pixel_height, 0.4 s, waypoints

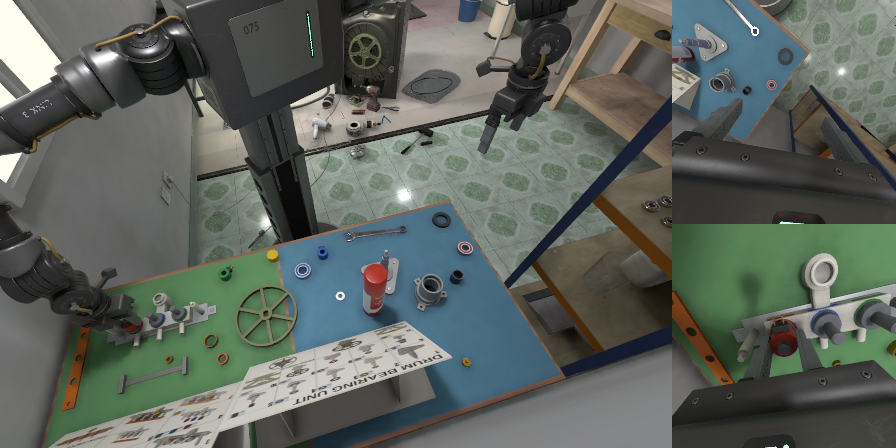R -616 791 267, 0 100 0, 97 0 26, 33. L 349 468 573, 0 100 0, 79 0 61, 110. Base. Camera 852, -5 81 59, 100 6 0

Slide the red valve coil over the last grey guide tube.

R128322060500500500515 L499135384 B500500500
